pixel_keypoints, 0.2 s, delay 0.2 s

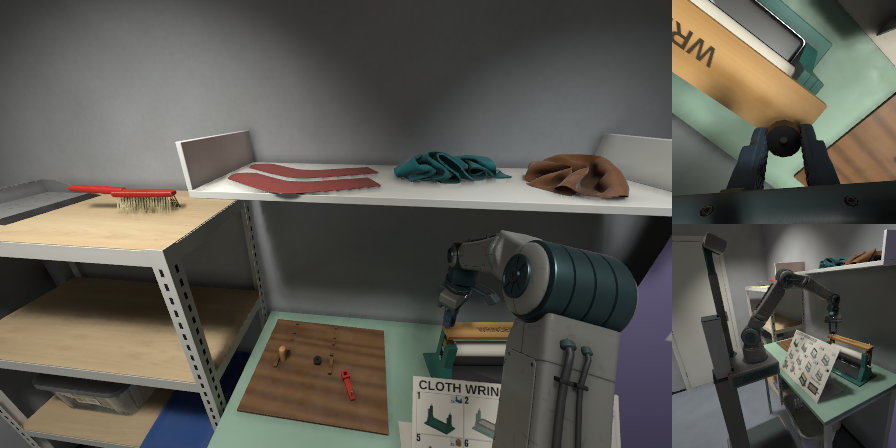R 340 288 734, 1 91 42, -75 29 -60, 27. Base. Camera 808, 0 -91 -42

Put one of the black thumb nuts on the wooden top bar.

R620594502618644475605641525 B500500500
